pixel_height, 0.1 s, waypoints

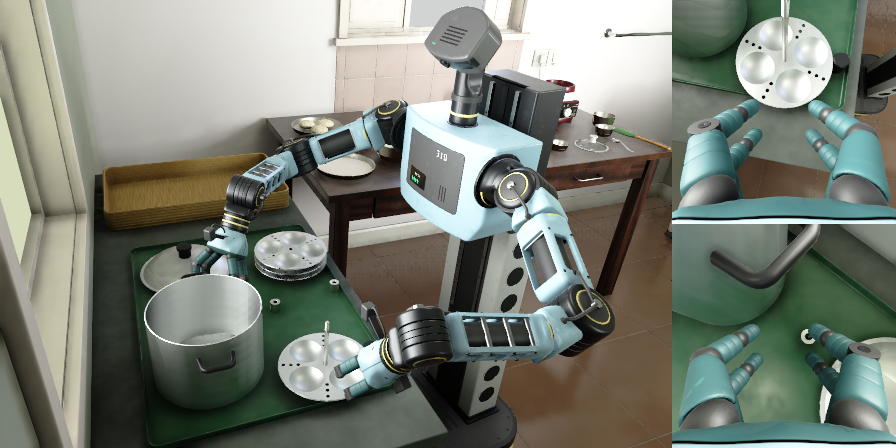R -235 700 950, -27 81 -52, -89 0 45, 50, tips 19 -33 131, 19 33 131, -19 33 131, -19 -33 131. L 72 661 667, -30 82 49, 86 0 52, 50, tips 19 33 131, 19 -33 131, -19 -33 131, -19 33 131. Base. Camera 767, 2 49 87, 100 -4 0

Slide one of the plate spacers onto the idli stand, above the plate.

R195291067492453502501t500501500i500500500m500500500r500500500 L362375107501500500500t500500501i500499499m500501500r500500500 B500500500
